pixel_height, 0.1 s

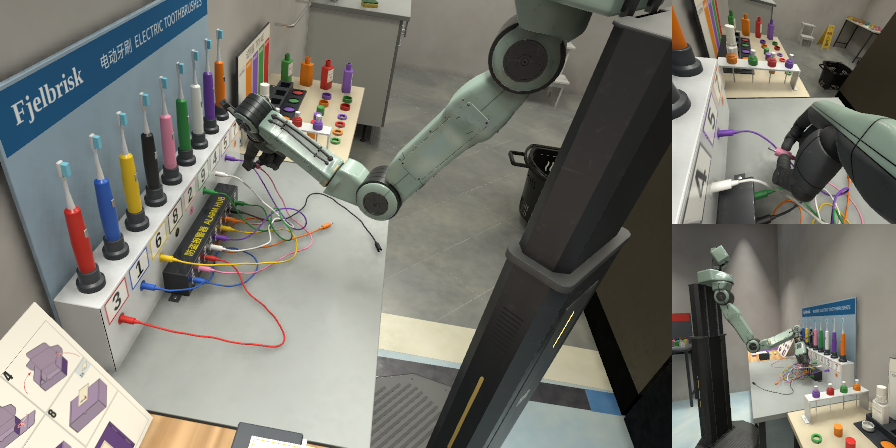R -142 716 1167, -33 94 12, 65 13 75, 0, tips 22 42 128, 25 66 130, 8 54 75, -13 51 67. Base. Camera 844, 7 60 80, 99 -11 0

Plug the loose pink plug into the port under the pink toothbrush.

R245178127493484502500t502509496i502490495m500500500r500500500 B500500500
